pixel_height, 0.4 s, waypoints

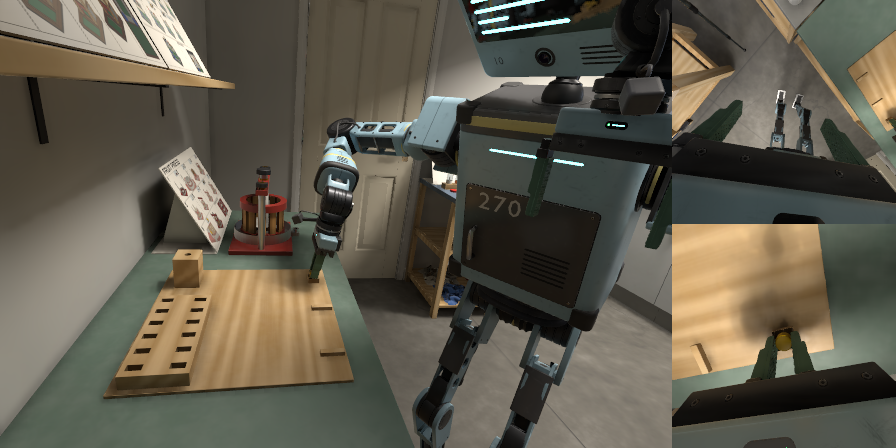R -22 456 877, -21 98 -4, -16 0 99, 21. L 305 110 391, 0 100 0, -69 0 72, 110. Base. Camera 494, 3 34 94, 100 -8 0

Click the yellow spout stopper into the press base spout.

R314267047500500500481
